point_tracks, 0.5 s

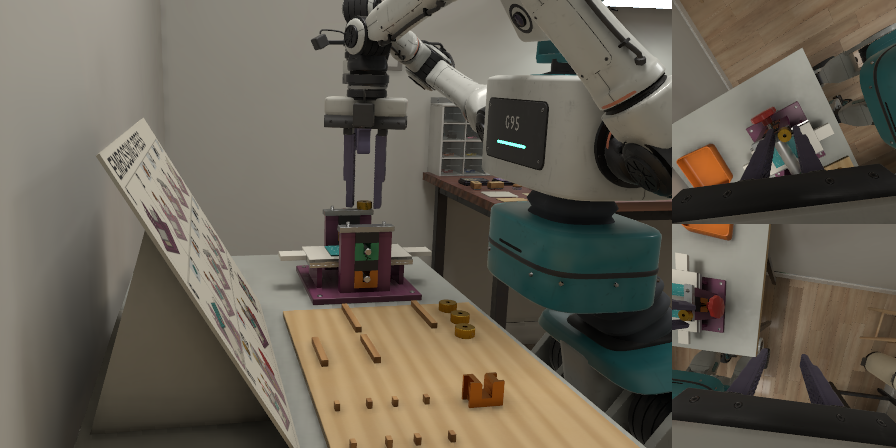R 46 -153 1330, -1 98 21, -19 -21 96, 60. L 46 -40 1116, -2 98 21, 99 5 -15, 33. Base. Camera 1122, 2 -98 -21
0: (359.7, 82.3, 1.305)
1: (363.1, 146.8, 1.292)
2: (354.0, 142.9, 1.369)
10: (364.9, 125.4, 1.091)
11: (379.0, 199.7, 1.112)
12: (346.8, 198.2, 1.120)
base: (0.000, 0.000, 0.000)

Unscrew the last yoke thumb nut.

0: (359.8, 82.2, 1.305)
1: (363.1, 146.8, 1.292)
2: (354.0, 142.8, 1.368)
10: (365.4, 125.4, 1.091)
11: (377.5, 200.5, 1.105)
12: (349.3, 197.4, 1.128)
